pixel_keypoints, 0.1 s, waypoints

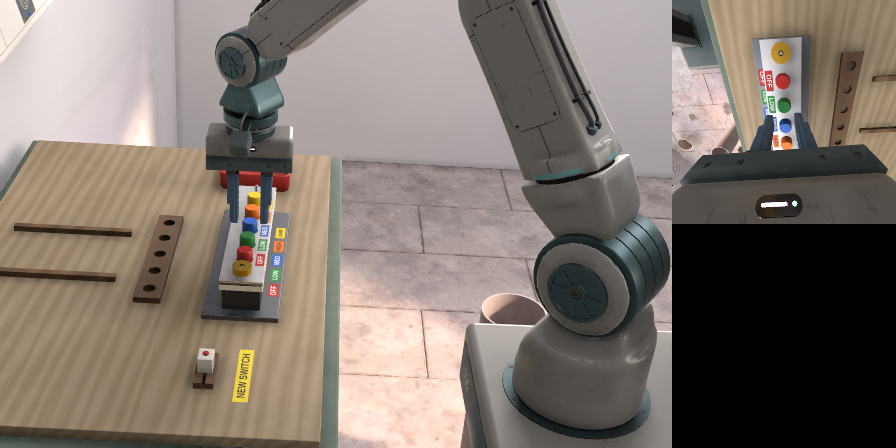R -116 -15 1380, -5 86 50, -100 -4 -4, 29. Base. Camera 1661, 5 -87 -50

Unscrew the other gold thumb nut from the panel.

R411390460423525451397504473 B500500500
